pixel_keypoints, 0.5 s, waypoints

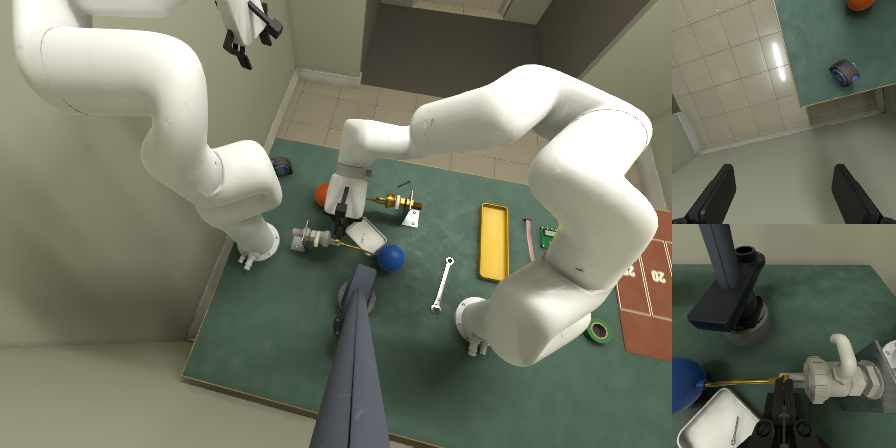R 12 16 737, -16 92 34, -98 -20 8, 2. L -214 -460 723, 8 36 93, -47 83 -28, 89. Camera 783, 0 -38 -92

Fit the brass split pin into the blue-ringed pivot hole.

R511443499509509499497505501 L401167500
